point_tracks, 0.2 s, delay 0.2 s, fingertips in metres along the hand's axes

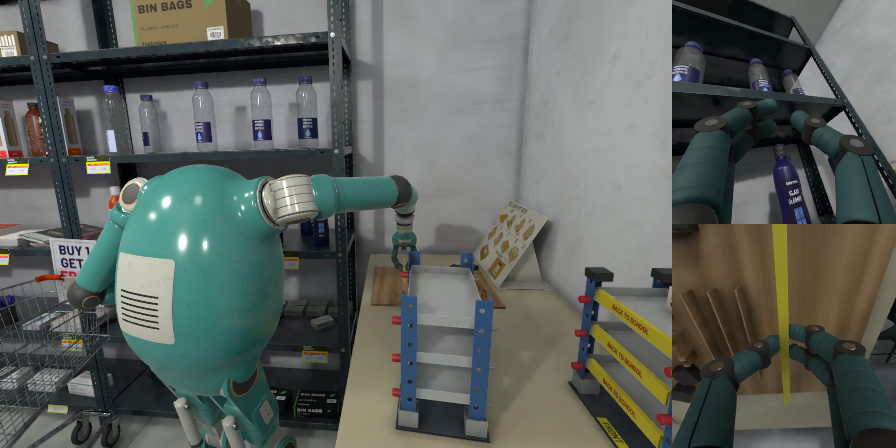R 260 161 1420, 5 94 35, -99 0 15, 2, tips 0 -10 145, 12 9 146, -12 9 146. L -417 -48 1326, 42 -89 15, 85 33 -41, 13, tips 0 15 145, 12 -15 146, -12 -15 146. Base. Camera 539, -3 -98 -21
0: (403.4, 236.2, 1.379)
1: (406.1, 265.4, 1.419)
2: (400.2, 265.3, 1.422)
3 thumb: (0.000, -0.010, 0.145)
4 index: (0.012, 0.009, 0.146)
5 middle: (-0.012, 0.009, 0.146)
10: (201.8, 240.1, 1.308)
11: (221.2, 211.1, 1.319)
12: (214.5, 208.2, 1.332)
13 thumb: (0.000, 0.015, 0.145)
14 index: (0.012, -0.015, 0.146)
15 middle: (-0.012, -0.015, 0.146)
base: (0.000, 0.000, 0.000)

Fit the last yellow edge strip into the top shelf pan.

0: (401.3, 225.1, 1.335)
1: (403.0, 255.5, 1.375)
2: (397.5, 255.5, 1.377)
3 thumb: (0.000, 0.015, 0.131)
4 index: (0.012, -0.010, 0.137)
5 middle: (-0.012, -0.010, 0.137)
10: (201.8, 240.0, 1.307)
11: (221.2, 211.1, 1.319)
12: (214.5, 208.2, 1.332)
